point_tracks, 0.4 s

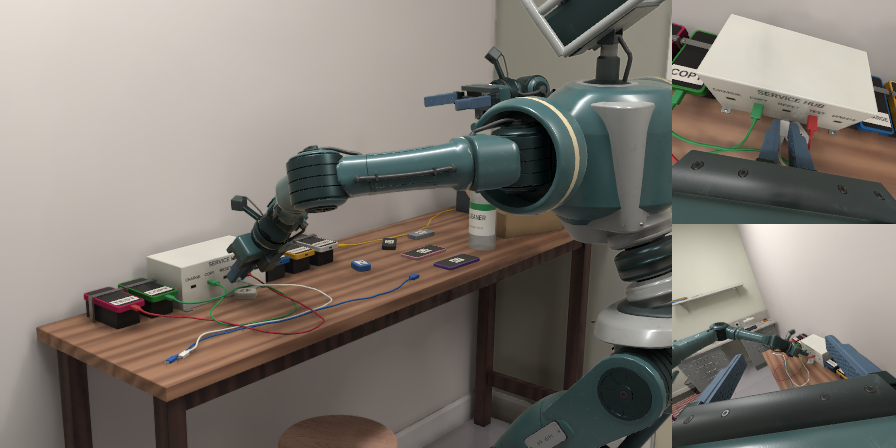R 219 -243 1848, -91 18 -39, -41 -17 89, 110. L -192 98 1793, -50 58 64, 68 -19 71, 13. Base. Camera 599, 0 -97 -25
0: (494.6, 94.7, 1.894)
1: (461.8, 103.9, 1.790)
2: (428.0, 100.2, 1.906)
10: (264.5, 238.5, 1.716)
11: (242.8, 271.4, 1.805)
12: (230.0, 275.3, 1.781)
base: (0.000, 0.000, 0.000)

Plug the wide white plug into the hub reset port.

0: (494.5, 94.8, 1.894)
1: (461.8, 103.9, 1.790)
2: (428.0, 100.2, 1.906)
10: (262.0, 238.2, 1.721)
11: (237.7, 271.8, 1.805)
12: (230.0, 274.2, 1.791)
base: (0.000, 0.000, -0.001)
